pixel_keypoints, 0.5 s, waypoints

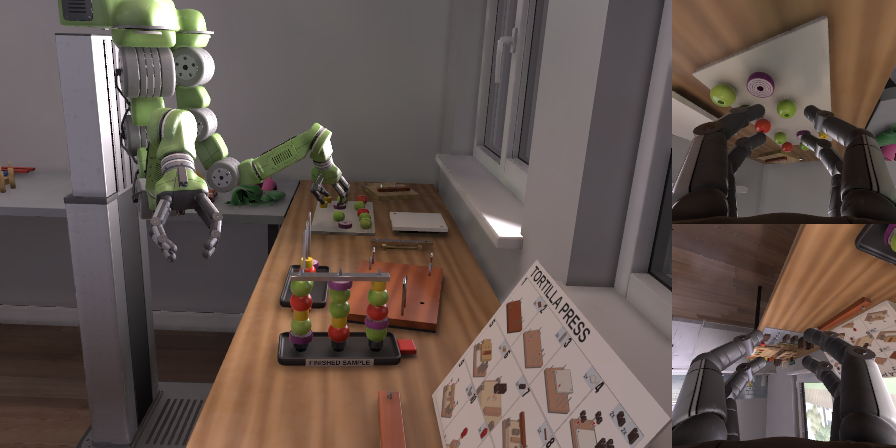R -254 43 1000, 23 88 -41, 93 -8 35, 44, tips 18 -30 147, 18 30 147, -18 30 146, -18 -30 147. L -11 -84 1906, 18 68 71, -92 -15 37, 43, tips 19 30 147, 18 -29 147, -18 -29 146, -18 29 147. Base. Camera 585, 2 -96 -29

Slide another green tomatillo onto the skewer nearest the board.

R345446500333538499373531501t500500500i500500500m500500500r500500500 L497419539493456538513459538t500500500i500499500m500500501r500500500
